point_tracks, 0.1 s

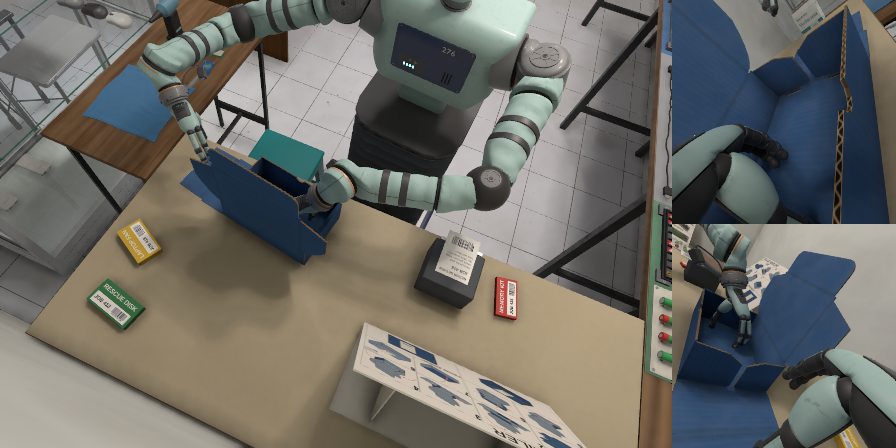R -310 -184 982, 23 62 75, 32 68 -66, 80, tips 13 -9 104, 17 86 105, 3 83 105. L -101 -10 1005, -11 44 89, 97 -14 19, 66, tips 13 0 104, 18 -78 105, 4 -79 105. Base. Camera 905, 9 -46 -88
0: (179.3, 103.7, 0.893)
1: (202.8, 134.7, 1.016)
2: (207.4, 158.0, 0.949)
3: (0.013, -0.009, 0.104)
4: (0.017, 0.086, 0.105)
5: (0.003, 0.083, 0.105)
10: (294.7, 194.1, 0.899)
11: (310.9, 216.4, 1.014)
12: (276.1, 221.4, 0.997)
13: (0.013, 0.000, 0.104)
14: (0.018, -0.078, 0.105)
15: (0.004, -0.079, 0.105)
base: (0.000, 0.000, 0.000)

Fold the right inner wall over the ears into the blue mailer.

0: (178.7, 104.5, 0.893)
1: (202.8, 137.3, 1.010)
2: (206.5, 156.4, 0.956)
3: (0.013, -0.010, 0.104)
4: (0.013, 0.088, 0.104)
5: (0.004, 0.040, 0.076)
10: (294.5, 197.4, 0.909)
11: (311.0, 218.6, 1.024)
12: (276.7, 223.6, 1.009)
13: (0.014, -0.002, 0.105)
15: (0.005, -0.084, 0.107)
